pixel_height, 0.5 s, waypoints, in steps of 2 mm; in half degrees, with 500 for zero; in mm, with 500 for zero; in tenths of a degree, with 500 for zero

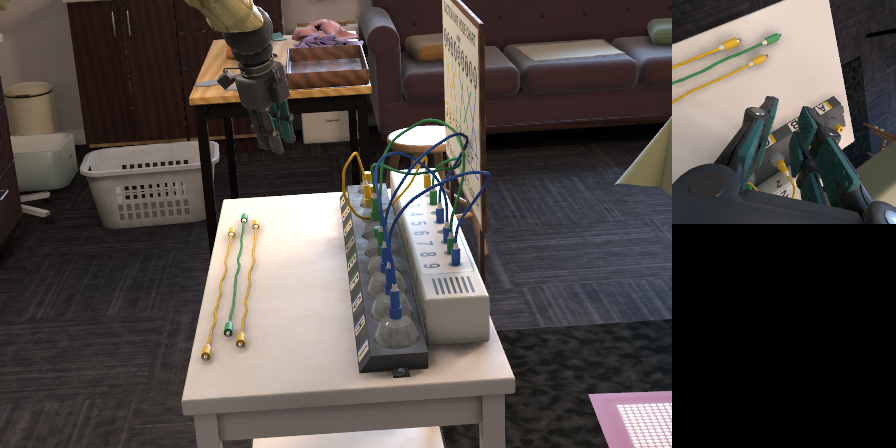R -143 523 1992, 13 93 34, 60 -35 73, 25. Base. Camera 1515, -2 33 94, 100 6 0

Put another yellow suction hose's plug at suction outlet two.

R246133499537523534519 B500500500
